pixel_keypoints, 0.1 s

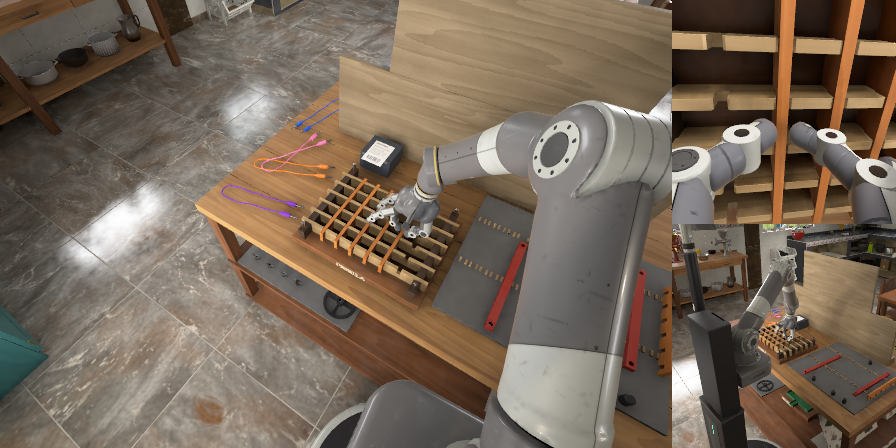R 198 13 962, -13 52 85, -83 -52 20, 9, tips 0 -18 176, 30 97 176, 0 15 178, -30 95 176. Base. Camera 872, 0 -59 -81

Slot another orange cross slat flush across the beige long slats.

R587460466577502469566491471t500498500i500510494m500503500r500511494 B500500500
